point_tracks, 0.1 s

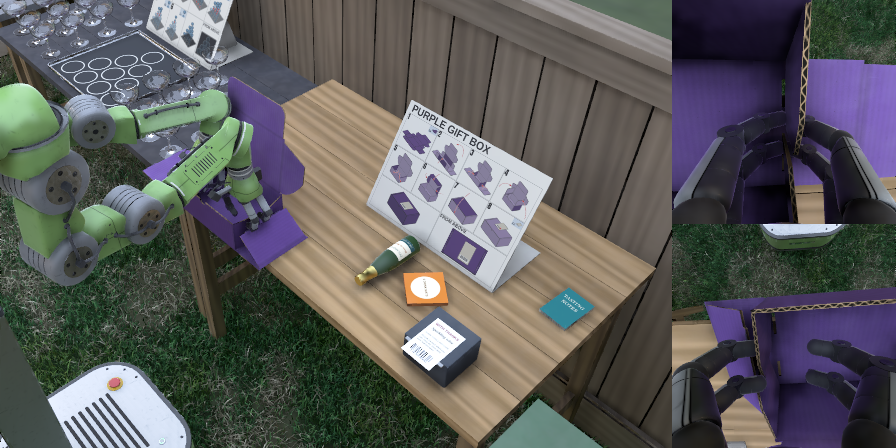R -218 -13 1748, 4 72 70, -66 -51 56, 44, tips 19 -29 130, 18 31 130, -18 31 131, -18 -26 122. L -355 -100 1902, -20 77 60, -68 -56 48, 0, tips 18 10 147, 18 -4 143, -18 -6 139, -18 8 140. Base. Camera 2033, 0 -72 -69
0: (241.4, 181.1, 1.664)
1: (255.3, 224.2, 1.730)
2: (240.1, 211.3, 1.766)
3: (0.019, -0.029, 0.130)
4: (0.018, 0.031, 0.130)
5: (-0.018, 0.031, 0.131)
6: (-0.018, -0.026, 0.122)
10: (208.0, 149.2, 1.829)
11: (201.6, 184.1, 1.907)
12: (206.0, 188.1, 1.897)
13: (0.018, 0.010, 0.147)
14: (0.018, -0.004, 0.143)
15: (-0.018, -0.006, 0.139)
16: (-0.018, 0.008, 0.140)
base: (0.000, 0.000, 0.000)

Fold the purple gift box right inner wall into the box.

0: (241.9, 188.3, 1.675)
1: (254.3, 231.6, 1.740)
2: (238.6, 217.8, 1.776)
3: (0.019, -0.032, 0.132)
5: (-0.018, 0.032, 0.131)
6: (-0.018, -0.036, 0.135)
10: (207.8, 153.8, 1.840)
11: (200.4, 188.8, 1.915)
12: (204.7, 192.7, 1.905)
13: (0.018, -0.005, 0.140)
14: (0.018, 0.008, 0.137)
15: (-0.018, 0.004, 0.137)
16: (-0.018, -0.004, 0.137)
